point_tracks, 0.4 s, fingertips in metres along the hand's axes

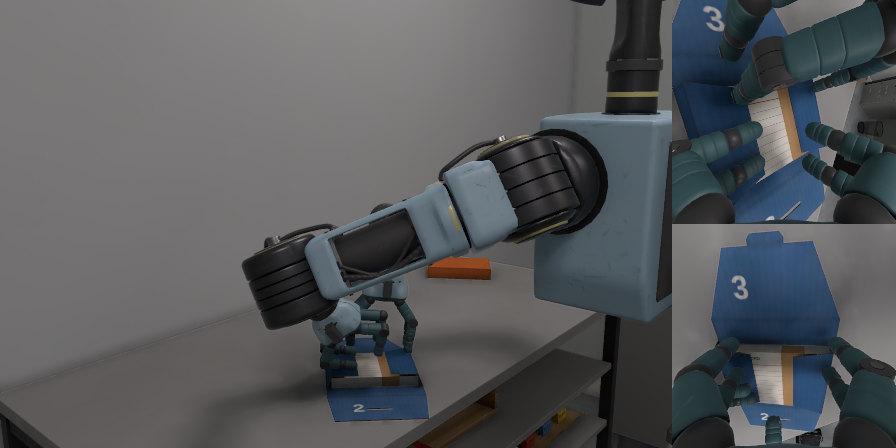R 81 216 1214, -9 99 10, 100 9 3, 92, tips 19 -54 131, 19 54 131, -19 52 131, -19 -54 131. L 60 233 1147, 59 69 42, 81 -50 -30, 36, tips 19 26 110, 19 -26 111, -19 -26 110, -19 26 111. Base. Camera 496, -1 -98 -20
0: (384.9, 275.7, 1.202)
1: (348.3, 336.5, 1.212)
2: (408.3, 341.7, 1.216)
3 thumb: (0.019, -0.054, 0.131)
4 index: (0.019, 0.054, 0.131)
5 middle: (-0.019, 0.052, 0.131)
6 ring: (-0.019, -0.054, 0.131)
10: (328.5, 312.3, 1.096)
11: (382.2, 348.3, 1.139)
12: (355.7, 362.6, 1.156)
13 thumb: (0.019, 0.026, 0.110)
14 index: (0.019, -0.026, 0.111)
15 middle: (-0.019, -0.026, 0.110)
16 ring: (-0.019, 0.026, 0.111)
base: (0.000, 0.000, 0.000)

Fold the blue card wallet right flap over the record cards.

0: (380.8, 275.7, 1.202)
1: (343.2, 335.8, 1.213)
2: (403.0, 342.0, 1.216)
5 middle: (-0.019, 0.028, 0.132)
10: (328.6, 316.3, 1.097)
11: (383.0, 351.2, 1.140)
12: (356.7, 365.8, 1.157)
14 index: (0.019, -0.026, 0.110)
15 middle: (-0.019, -0.037, 0.115)
